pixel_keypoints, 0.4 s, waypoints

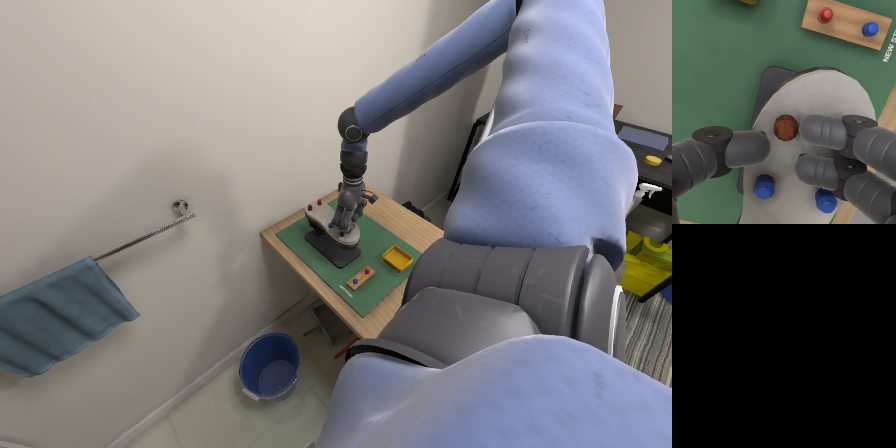R 51 0 972, 1 72 70, -59 57 -58, 17, tips 0 -21 159, 15 19 161, -15 19 160. Base. Head -50 44. Camera 847, 0 -72 -70

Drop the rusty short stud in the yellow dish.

R515460505519496502510503508t500500500i500500500m500500500 B500500500
